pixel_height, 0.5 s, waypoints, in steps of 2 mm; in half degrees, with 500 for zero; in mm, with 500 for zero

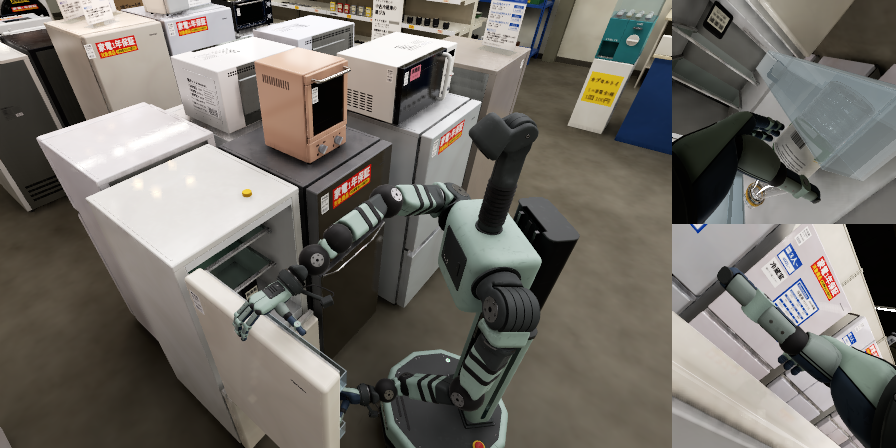R -178 704 493, -41 84 -34, -64 -54 -55, 46, tips 104 9 31, 17 68 106, 4 67 105, -10 68 102. L -38 1180 537, -67 1 -74, 74 1 -67, 81, tips 13 10 103, 18 -89 104, 4 -88 105, -11 -89 102. Camera 1870, 0 63 77, 100 0 0

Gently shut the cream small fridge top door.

R254331583500500500499t500500500i500500500m500500500r500500500 L335403348500500500500t500501500i500500500m500500500r500500500
